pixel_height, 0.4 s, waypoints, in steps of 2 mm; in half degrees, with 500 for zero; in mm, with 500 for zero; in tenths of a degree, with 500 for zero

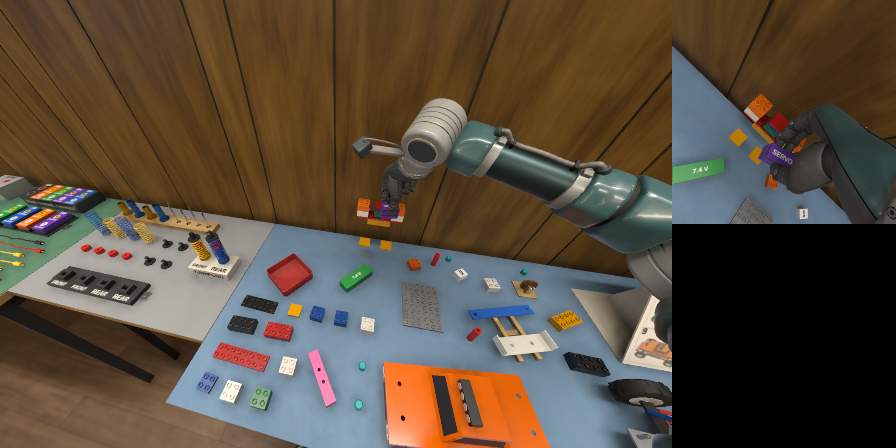R 128 328 418, 0 100 -9, 1 9 100, 15, tips 15 32 124, 24 62 126, 7 62 126, -10 42 56, -22 42 51. Base. Camera 1393, 0 67 74, 100 0 0

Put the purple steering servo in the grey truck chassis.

R424233515505499500485t502516495i498490497m499491496r500500500l500500500 B500500500
